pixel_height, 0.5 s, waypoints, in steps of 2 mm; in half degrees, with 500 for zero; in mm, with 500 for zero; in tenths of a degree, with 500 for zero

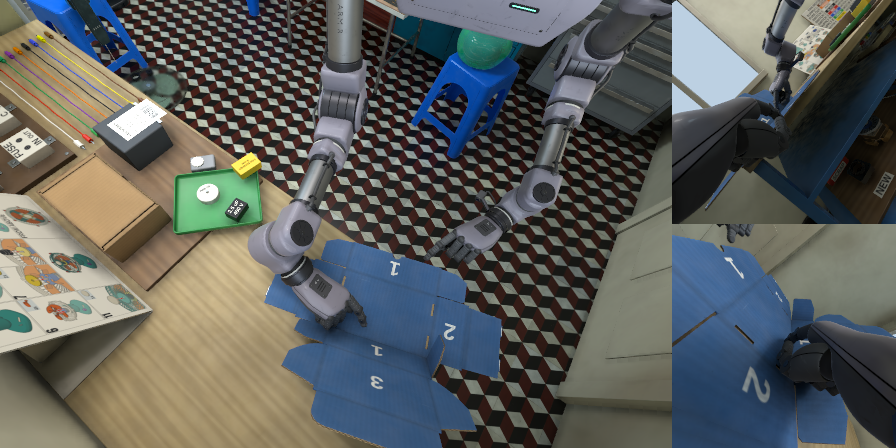R 36 709 130, 10 91 -41, 90 -26 -36, 0, tips 32 78 95, 27 112 121, 5 40 64, -11 38 58, -27 36 55. L 309 731 280, -42 80 -44, 75 57 33, 0, tips 33 -78 94, 26 -110 121, 5 -40 64, -11 -37 59, -27 -36 55. Base. Camera 1506, 5 89 45, 100 -6 0

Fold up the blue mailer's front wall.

R332318393500500500500t500500500i500499501m500500500r500500500l500500501 L440265386497499499500t500500500i500499500m500500500r500500500l500500500 B500500500
